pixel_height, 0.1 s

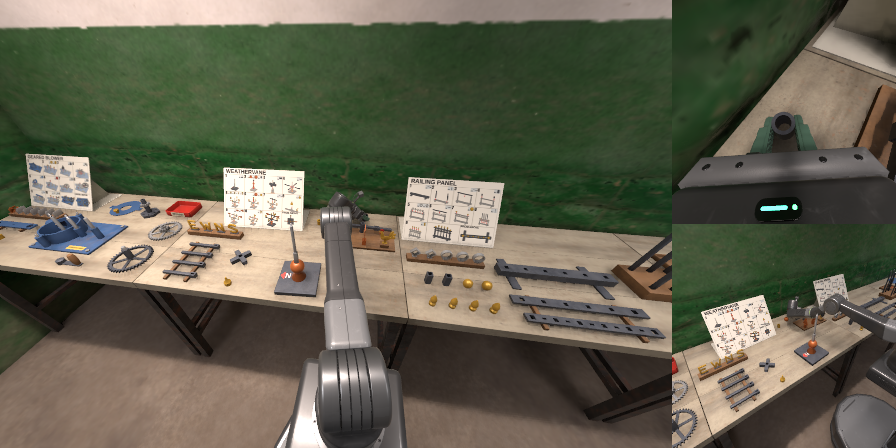R 160 715 989, 64 67 36, 49 0 -87, 28. Base. Head 7 38. Camera 736, 0 61 79, 100 0 0

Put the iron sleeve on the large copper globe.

R364214034500500500486 B500500500 E499500
